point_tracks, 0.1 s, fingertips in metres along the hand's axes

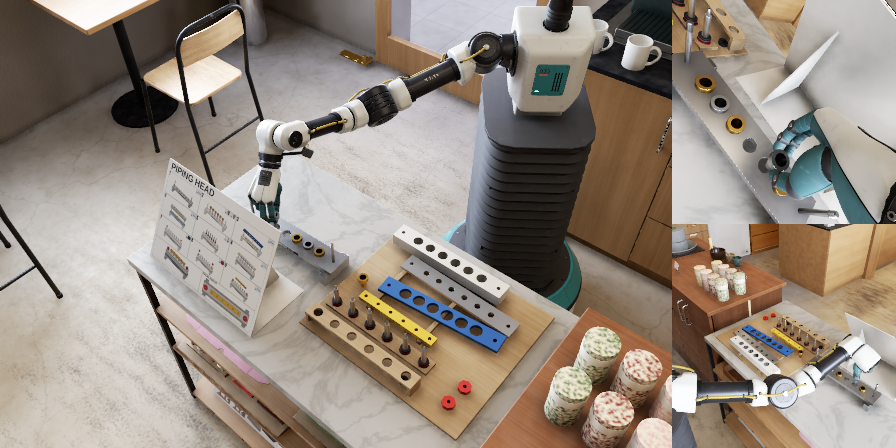R -170 -27 1780, 6 68 73, -30 71 -64, 21, tips 14 27 124, 25 63 126, 7 64 125, -10 43 56, -22 42 51. Base. Camera 2160, -6 -69 -73
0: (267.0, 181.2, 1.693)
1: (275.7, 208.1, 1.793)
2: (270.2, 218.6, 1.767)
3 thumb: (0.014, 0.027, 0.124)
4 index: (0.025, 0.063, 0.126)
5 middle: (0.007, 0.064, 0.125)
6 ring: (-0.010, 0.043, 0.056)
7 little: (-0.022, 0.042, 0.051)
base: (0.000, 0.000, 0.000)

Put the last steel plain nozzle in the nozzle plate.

0: (267.3, 182.6, 1.695)
1: (275.0, 211.1, 1.790)
2: (271.4, 217.9, 1.773)
3 thumb: (0.016, 0.043, 0.120)
4 index: (0.023, 0.053, 0.123)
5 middle: (0.006, 0.060, 0.123)
6 ring: (-0.010, 0.044, 0.055)
7 little: (-0.021, 0.041, 0.051)
